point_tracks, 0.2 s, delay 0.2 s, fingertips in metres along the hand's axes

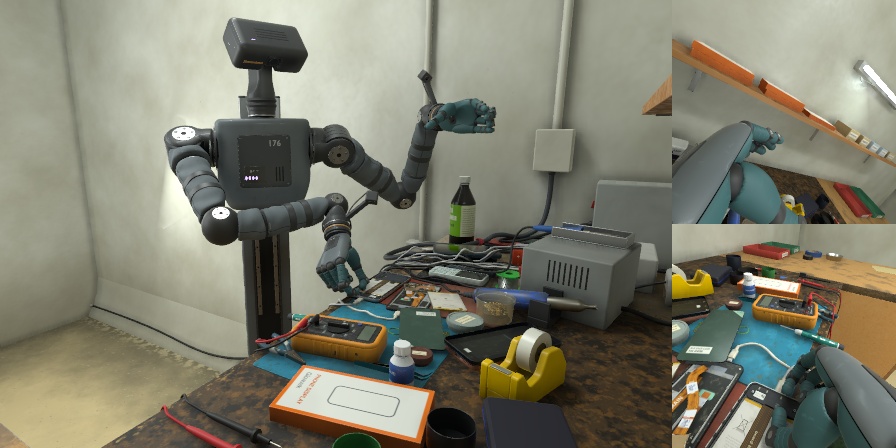R 48 144 884, 45 89 -7, -46 16 -87, 10, tips 18 27 108, 18 60 110, 7 45 64, -10 41 58, -22 41 52. L 250 -217 897, -39 43 -81, -86 13 49, 96, tips 15 12 123, 21 -106 124, 4 -106 125, -13 -107 122, -28 -104 102. Camera 342, -1 -98 -22
0: (332.1, 240.9, 0.892)
1: (361.5, 291.6, 0.897)
2: (355.4, 296.0, 0.870)
3 thumb: (0.018, 0.027, 0.108)
4 index: (0.018, 0.060, 0.110)
5 middle: (0.007, 0.045, 0.064)
6 ring: (-0.010, 0.041, 0.058)
7 little: (-0.022, 0.041, 0.052)
10: (464.6, 105.3, 0.995)
11: (428.8, 124.7, 0.925)
12: (485.1, 110.5, 0.869)
13 thumb: (0.015, 0.012, 0.123)
14 index: (0.021, -0.106, 0.124)
15 middle: (0.004, -0.106, 0.125)
16 ring: (-0.013, -0.107, 0.122)
17 little: (-0.028, -0.104, 0.102)

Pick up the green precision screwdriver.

0: (332.1, 240.9, 0.892)
1: (362.0, 291.2, 0.899)
2: (354.9, 296.4, 0.868)
3 thumb: (0.017, 0.026, 0.106)
4 index: (0.017, 0.067, 0.108)
5 middle: (0.007, 0.044, 0.072)
6 ring: (-0.010, 0.040, 0.064)
7 little: (-0.021, 0.039, 0.057)
10: (464.6, 105.3, 0.995)
11: (428.9, 124.7, 0.925)
12: (485.2, 110.5, 0.869)
